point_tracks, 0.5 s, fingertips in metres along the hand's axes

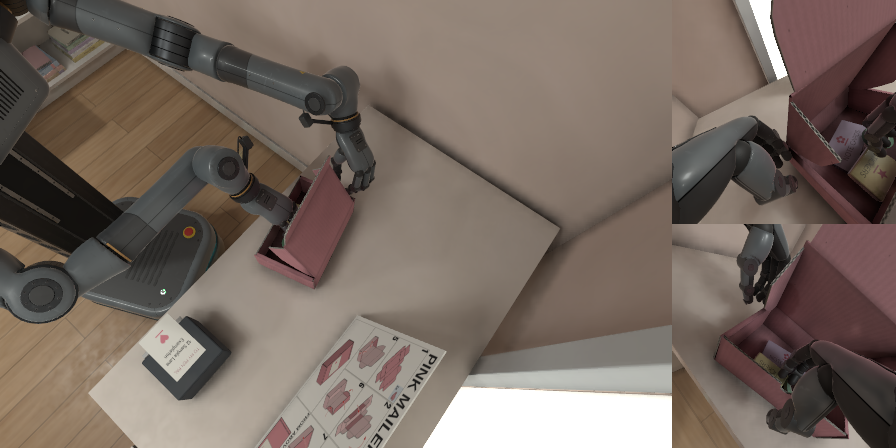R -132 -15 897, -8 35 93, 92 39 -6, 46, tips 17 16 123, 26 77 124, 6 79 125, -15 78 121. L 18 -98 903, -26 51 82, -71 -68 20, 21, tips 17 -28 124, 25 -65 124, 6 -65 125, -14 -66 121. Base. Camera 878, 1 -38 -92
0: (275.4, 195.2, 0.785)
1: (265.9, 211.2, 0.899)
2: (291.4, 222.0, 0.895)
3 thumb: (0.017, 0.016, 0.123)
4 index: (0.026, 0.077, 0.124)
5 middle: (0.006, 0.079, 0.125)
6 ring: (-0.015, 0.078, 0.121)
10: (358.5, 147.2, 0.805)
11: (336.7, 175.9, 0.907)
12: (349.0, 187.2, 0.899)
13 thumb: (0.017, -0.028, 0.124)
14 index: (0.025, -0.065, 0.124)
15 middle: (0.006, -0.065, 0.125)
16 ring: (-0.014, -0.066, 0.121)
base: (0.000, 0.000, 0.000)

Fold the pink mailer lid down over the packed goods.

0: (278.9, 185.6, 0.807)
1: (269.2, 202.3, 0.921)
2: (294.1, 212.8, 0.917)
3 thumb: (0.017, 0.015, 0.123)
4 index: (0.026, 0.078, 0.124)
5 middle: (0.006, 0.078, 0.125)
10: (357.6, 151.3, 0.814)
11: (334.9, 177.9, 0.917)
12: (348.1, 190.4, 0.909)
13 thumb: (0.017, -0.027, 0.123)
14 index: (0.026, -0.074, 0.127)
15 middle: (0.006, -0.066, 0.125)
